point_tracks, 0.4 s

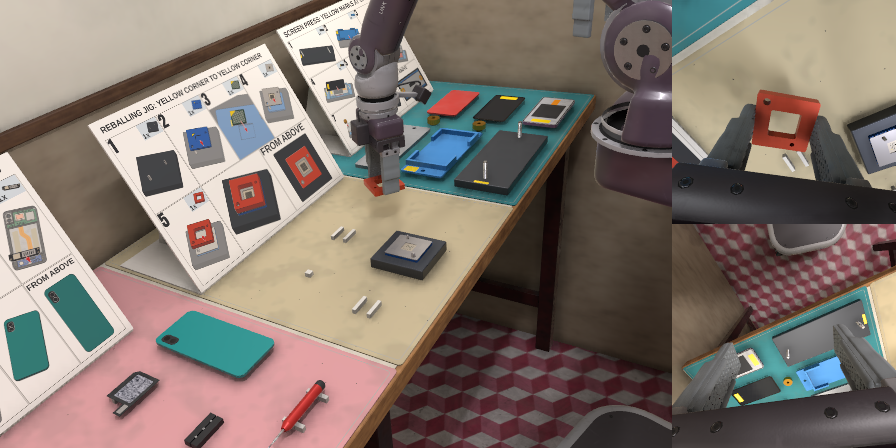R 443 -342 1062, 11 85 51, -73 42 -54, 94. L 83 -79 1097, 10 86 51, 33 45 -83, 55. Base. Camera 570, -11 -85 -51
0: (605.0, -56.0, 1.001)
1: (614.0, 12.8, 1.093)
2: (579.8, 29.2, 1.031)
10: (377.6, 113.0, 1.037)
11: (391.1, 186.5, 1.066)
12: (374.3, 169.7, 1.128)
base: (0.000, 0.000, 0.000)

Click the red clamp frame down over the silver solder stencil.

0: (604.9, -56.0, 1.001)
1: (613.9, 12.8, 1.092)
2: (579.7, 29.2, 1.031)
10: (384.3, 122.8, 0.992)
11: (382.6, 199.1, 1.028)
12: (395.9, 181.1, 1.077)
